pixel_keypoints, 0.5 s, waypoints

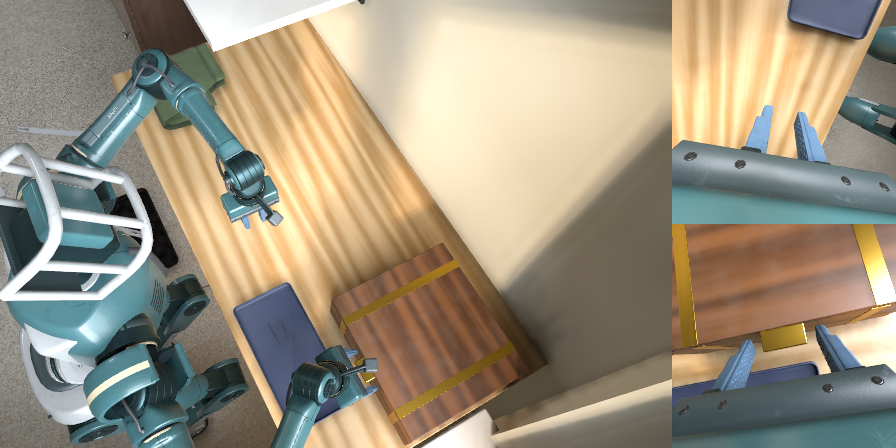R 54 312 1179, 45 13 88, 48 80 -37, 75. L -182 -10 1243, -4 44 90, -88 41 -24, 28. Base. Camera 1284, 5 -44 -90

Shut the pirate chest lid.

R484729458 L413453500
